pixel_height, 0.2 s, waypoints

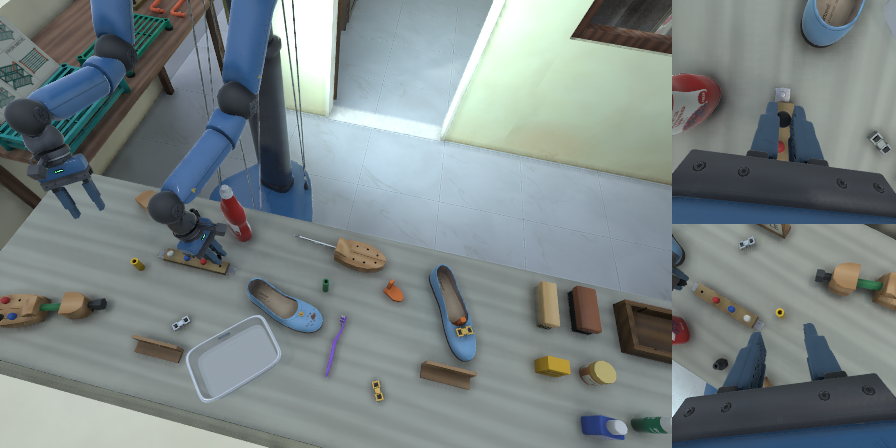R -568 746 466, 22 87 -45, -89 0 -45, 45. L -282 892 411, 30 95 -9, -32 1 -95, 17. Base. Camera 980, 4 86 51, 100 -5 0

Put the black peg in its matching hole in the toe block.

R087207234 L230255108505504500484 B500500500
